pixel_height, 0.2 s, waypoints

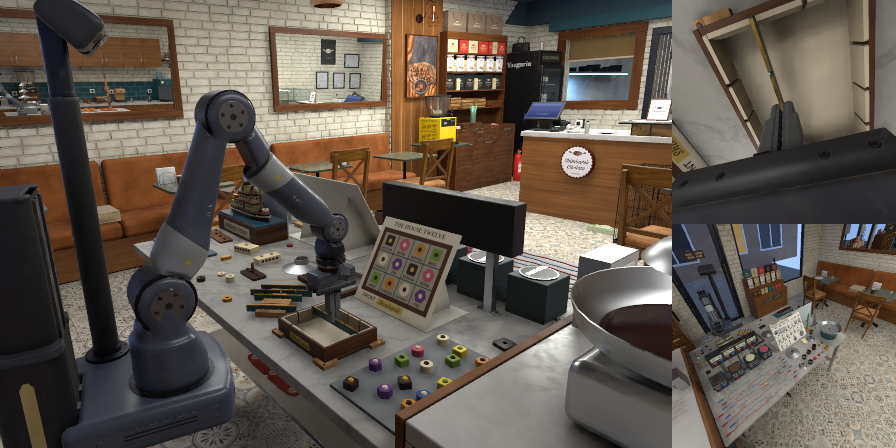R -22 509 1040, 1 100 -1, -80 0 -60, 2. Base. Camera 561, -1 26 97, 100 3 0

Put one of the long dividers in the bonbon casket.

R333320039501500500501 B500500500
